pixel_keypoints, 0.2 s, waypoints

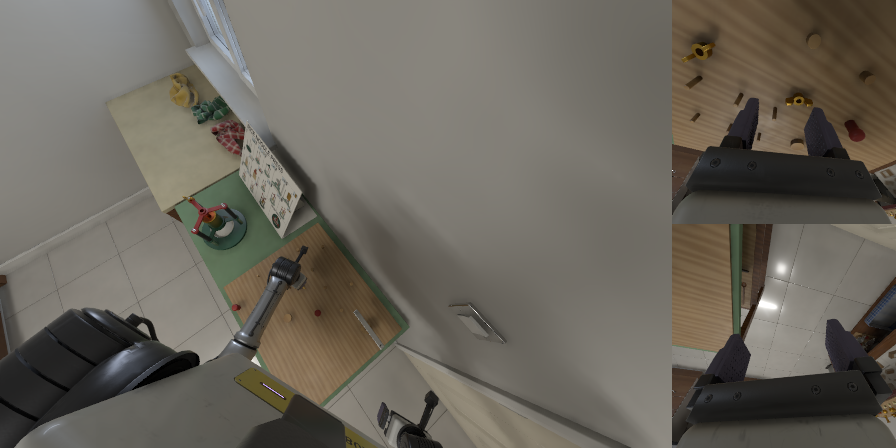R 172 534 602, 0 38 93, 89 42 -17, 94. L -157 213 865, 0 38 93, 82 54 -22, 58. Base. Head 27 68. Camera 961, 0 -38 -93

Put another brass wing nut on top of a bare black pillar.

R577831500543776500583813500 L458578505471593505455578503 B500500500
